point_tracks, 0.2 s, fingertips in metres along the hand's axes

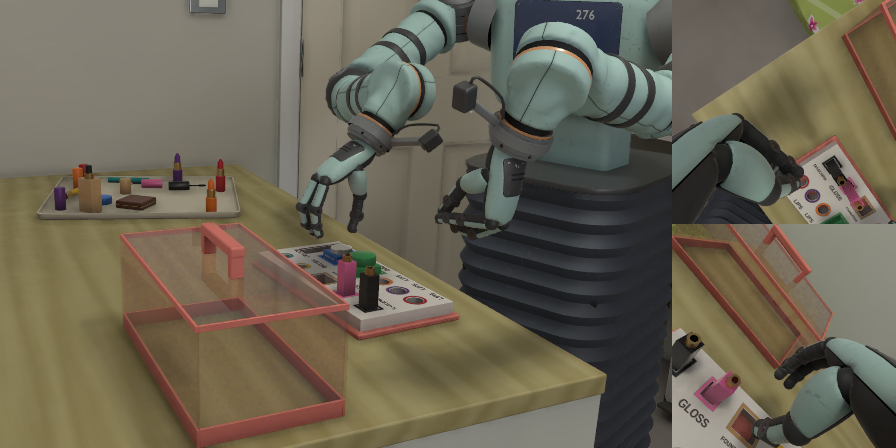R -2 3 1062, -7 96 28, -86 9 -50, 42, tips 12 12 105, 20 67 105, 5 67 105. L 123 -8 893, -61 27 75, -30 -95 10, 0, tips 10 -34 103, 18 -39 104, 3 -41 105. Base. Camera 1195, 4 -96 -27
0: (339.9, 135.7, 1.028)
1: (353.7, 223.5, 1.077)
2: (313.1, 227.7, 1.046)
3 thumb: (0.012, 0.012, 0.105)
4 index: (0.020, 0.067, 0.105)
5 middle: (0.005, 0.067, 0.105)
10: (530.6, 183.1, 0.803)
11: (442.5, 207.4, 0.894)
12: (448.1, 224.5, 0.892)
13 thumb: (0.010, -0.034, 0.103)
14 index: (0.018, -0.039, 0.104)
15 middle: (0.003, -0.041, 0.105)
base: (0.000, 0.000, 0.000)

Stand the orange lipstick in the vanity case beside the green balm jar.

0: (320.1, 129.8, 1.072)
1: (335.7, 214.2, 1.121)
2: (295.4, 218.1, 1.092)
10: (530.8, 182.9, 0.803)
11: (442.7, 207.5, 0.894)
12: (448.3, 224.6, 0.892)
13 thumb: (0.011, -0.037, 0.103)
14 index: (0.018, -0.040, 0.104)
15 middle: (0.003, -0.041, 0.104)
